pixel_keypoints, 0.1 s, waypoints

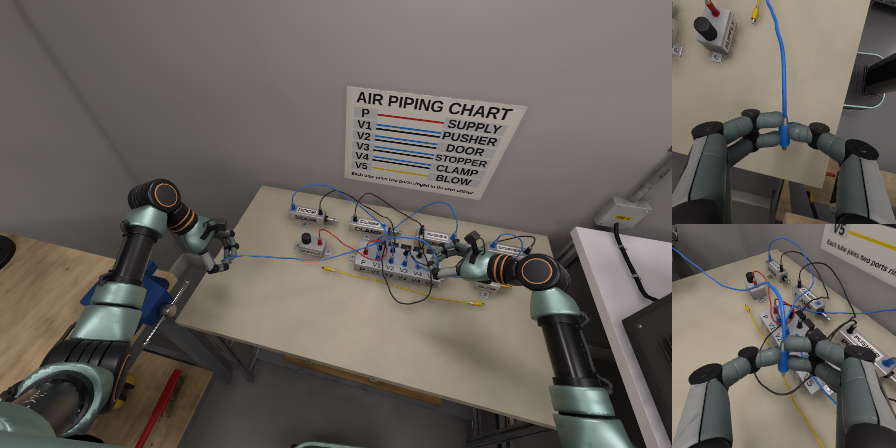R 239 82 720, -60 -6 80, 69 -54 48, 3, tips 0 -11 128, 12 8 130, -12 10 130. L -267 92 741, 41 61 67, -4 75 -66, 3, tips 0 11 128, 12 -9 130, -12 -10 130. Base. Camera 769, 0 -66 -75

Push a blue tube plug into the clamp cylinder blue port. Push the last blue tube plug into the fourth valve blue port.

R631565566587537556591533548t500514490i500488493m500487492 L361500492398543496400536489t500486490i500513493m500514492 B500499500
